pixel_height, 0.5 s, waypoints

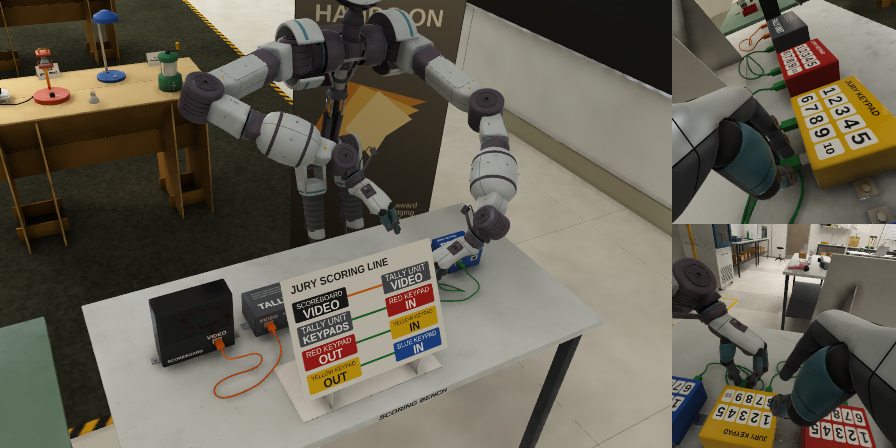R 234 1066 1494, 48 88 6, 35 -13 -93, 11, tips 21 36 153, 23 80 155, 9 54 93. L 381 1219 1443, -13 98 17, 83 1 56, 8, tips 22 -41 153, 30 -71 155, 6 -69 155. Base. Camera 1268, 3 58 81, 100 -6 0

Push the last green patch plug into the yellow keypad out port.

R391225202500500500499t500500500i500500500m500500499 L433275049500500500492t502477492i499515494m500508497 B500500500
